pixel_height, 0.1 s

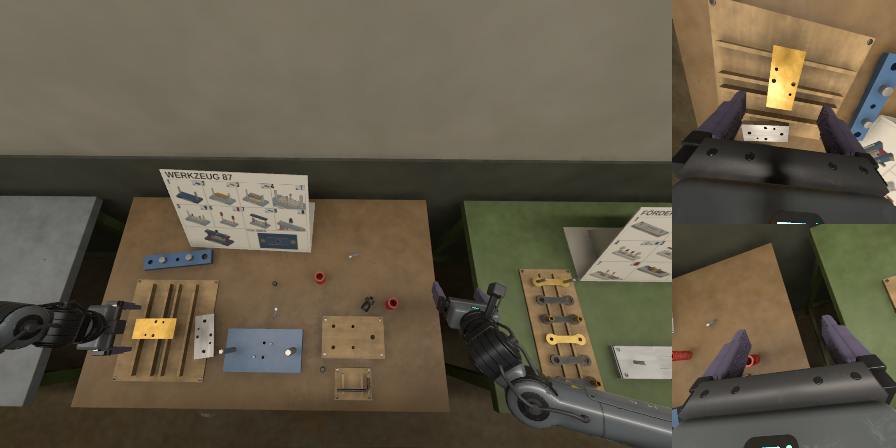R 301 715 96, 10 78 62, 99 0 -15, 94. L -555 802 13, 0 100 0, 0 0 100, 94. Base. Head 0 69. Camera 951, 0 93 36, 100 0 0

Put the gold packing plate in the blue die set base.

R456291236 L135327119500500500482 B500500500
